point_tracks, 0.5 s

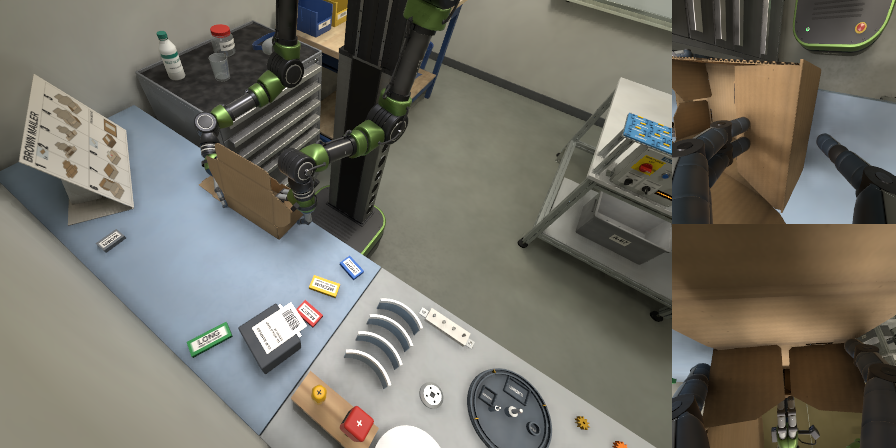R -332 -123 1076, 62 71 35, 50 -69 52, 126, tips 0 -85 140, 12 71 147, -12 84 140. L -148 -38 987, -43 28 86, 71 69 13, 70, tips 0 44 145, 12 -43 147, -12 -43 146. Base. Camera 1711, 7 -57 -82
0: (214.6, 161.6, 1.034)
1: (226.2, 201.7, 1.037)
2: (253.7, 175.3, 1.114)
3: (0.000, -0.085, 0.140)
4: (0.012, 0.071, 0.147)
5: (-0.012, 0.084, 0.140)
10: (301.8, 198.1, 0.885)
11: (299.2, 220.8, 0.993)
12: (278.9, 201.3, 0.982)
13: (0.000, 0.044, 0.145)
14: (0.012, -0.043, 0.147)
15: (-0.012, -0.043, 0.146)
base: (0.000, 0.000, 0.000)

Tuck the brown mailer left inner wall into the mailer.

0: (215.0, 161.8, 1.035)
1: (226.5, 201.9, 1.038)
2: (254.0, 175.6, 1.114)
3: (0.000, -0.084, 0.140)
4: (0.012, 0.071, 0.148)
5: (-0.012, 0.084, 0.141)
10: (302.4, 202.9, 0.901)
11: (305.7, 228.4, 1.004)
12: (284.7, 211.2, 1.007)
13: (0.000, 0.043, 0.145)
14: (0.012, -0.042, 0.146)
15: (-0.012, -0.043, 0.147)
base: (0.000, 0.000, -0.001)
